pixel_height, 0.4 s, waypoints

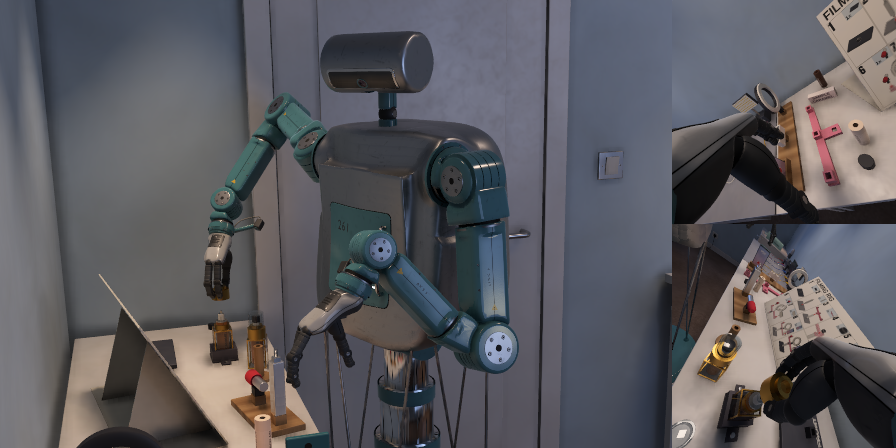R -299 563 1954, 0 100 0, -27 0 -96, 36, tips 15 20 124, 24 71 125, 6 71 125. L -41 529 1337, 0 100 0, 81 0 59, 96, tips 15 12 123, 21 -106 124, 4 -106 125. Base. Camera 735, -1 20 98, 100 3 0

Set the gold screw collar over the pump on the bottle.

R220298151500500500485t501515497i499492498m500493498 L321368206 B500500500
